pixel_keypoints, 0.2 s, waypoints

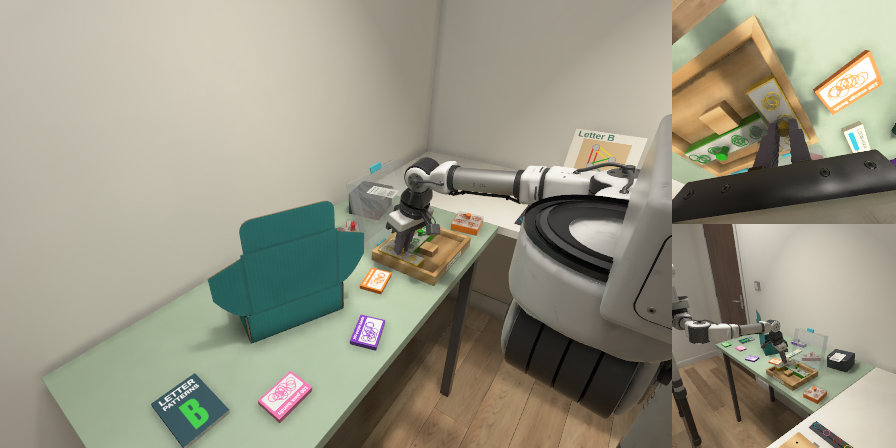R 171 60 972, -10 76 65, -81 32 -50, 15. Base. Camera 599, -2 -87 -50

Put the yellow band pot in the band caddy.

R575481501571529506556540496 B500500500
